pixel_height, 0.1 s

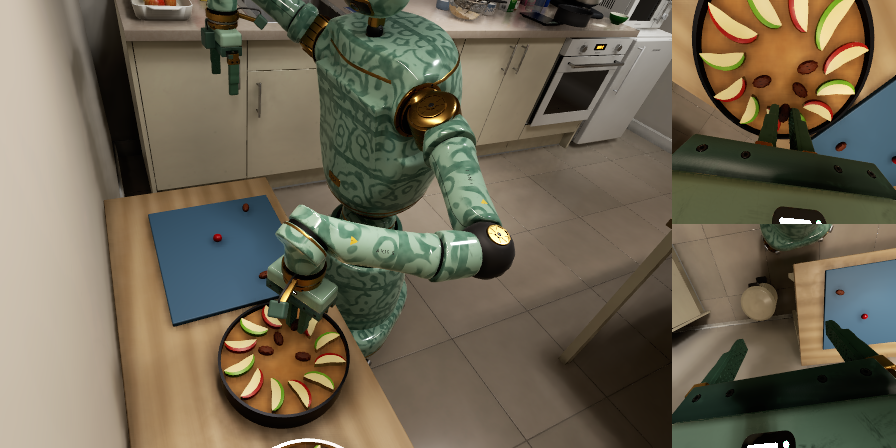R -207 433 987, 0 100 0, 51 0 -86, 110. L 19 625 452, 1 100 1, -82 0 58, 16. Base. Camera 704, 9 65 76, 99 -14 0

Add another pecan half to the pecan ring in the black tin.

R223078271 L297330071499499501499
